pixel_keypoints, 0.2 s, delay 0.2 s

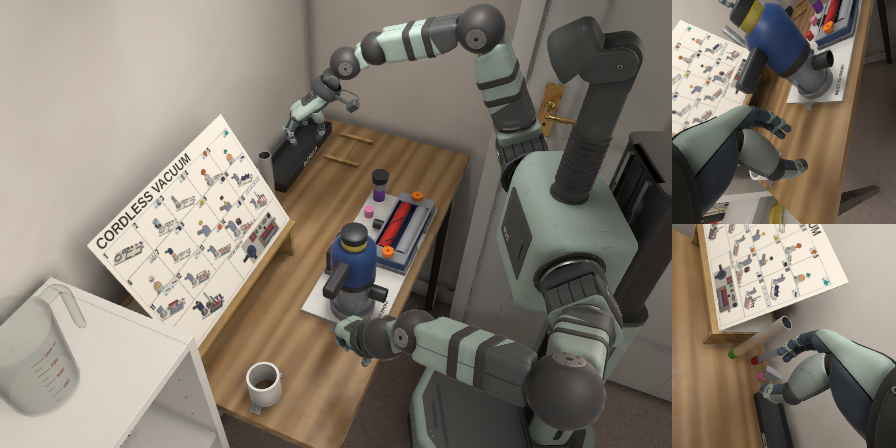R -69 -202 1344, 1 69 73, -98 16 -13, 45, tips 13 11 104, 20 68 105, 5 68 105, -8 34 56. L 40 242 1094, 1 71 70, 52 60 -61, 42, tips 12 -12 104, 20 -66 105, 5 -66 105, -9 -34 56. Base. Camera 1092, 0 -70 -71

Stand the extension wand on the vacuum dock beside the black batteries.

R432309474453376470422375480t500500500i500500500m500500500r500500500 L521631500528703502512672498t500500500i500499500m500501500r500500499 B500500500
